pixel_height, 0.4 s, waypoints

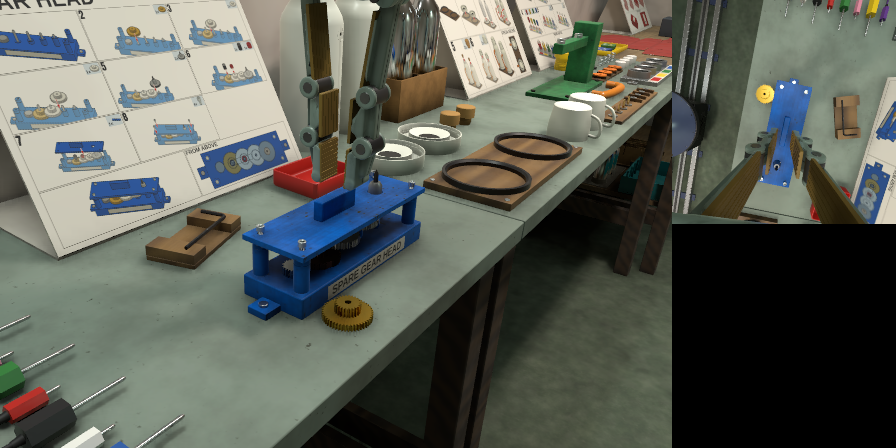R 14 206 596, 0 100 0, -85 0 52, 26. Base. Camera 331, 2 42 91, 100 -4 0

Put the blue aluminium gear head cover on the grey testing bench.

R341184095500509500474 B500500500
